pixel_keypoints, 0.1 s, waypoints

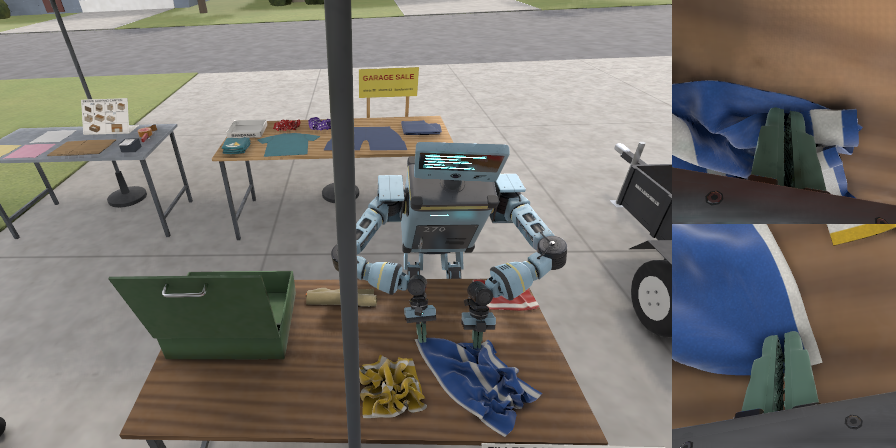R 329 438 1557, 10 99 7, -99 10 1, 4. L 527 449 1525, 4 96 27, 100 -2 -8, 3. Base. Camera 1265, -5 -83 -56

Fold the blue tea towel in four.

R582624501589669501579671501 L641634500644677500634677500 B500500500
